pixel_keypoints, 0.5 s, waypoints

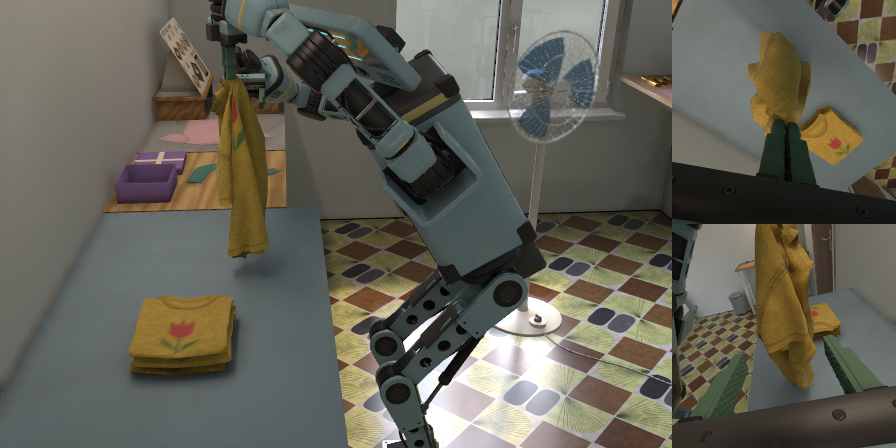R -237 -308 1916, 7 63 -77, -100 3 -7, 78. L -241 -340 1691, 0 93 38, 50 33 -80, 2. Base. Camera 853, 0 -92 -40

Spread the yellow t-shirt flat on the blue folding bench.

R411274486426306485391307486 L391194500393275501394274499 B500500500
